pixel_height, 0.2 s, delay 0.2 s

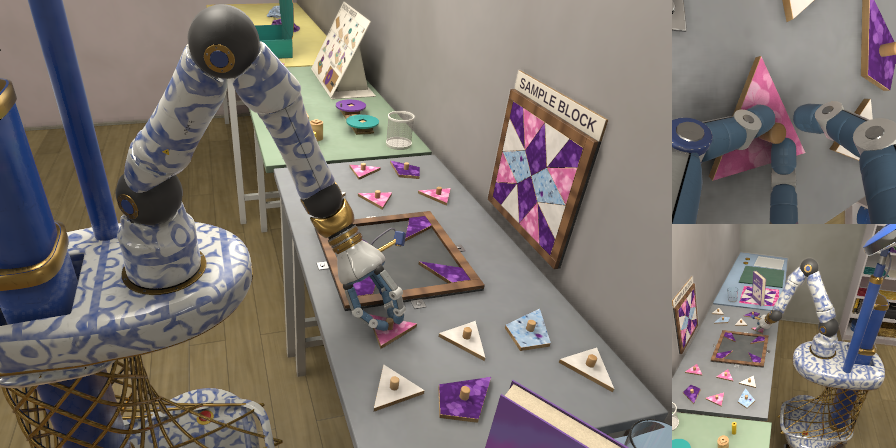R 112 652 694, 51 72 -46, -31 -34 -89, 17, tips 0 -16 147, 14 8 147, -15 8 147. Base. Camera 685, 1 55 84, 100 -2 0

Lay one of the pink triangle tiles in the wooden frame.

R390314040500500500483t500507497i493496496m507496496
